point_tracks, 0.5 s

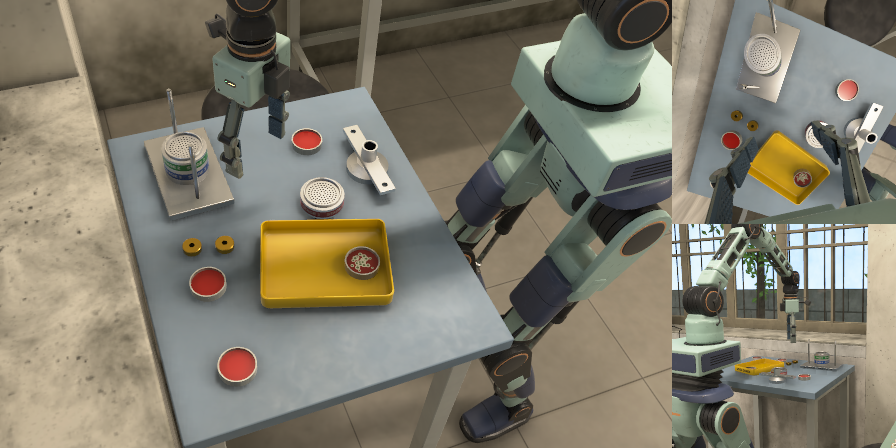R -120 -117 1083, -6 63 77, 55 -63 55, 92. Base. Camera 929, 5 -63 -78
0: (252.4, 82.6, 0.990)
1: (231.6, 167.0, 1.052)
2: (277.1, 124.3, 1.114)
base: (0.000, 0.000, 0.000)

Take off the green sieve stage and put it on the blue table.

0: (185.3, 33.1, 0.997)
1: (162.9, 116.0, 1.063)
2: (222.2, 83.1, 1.117)
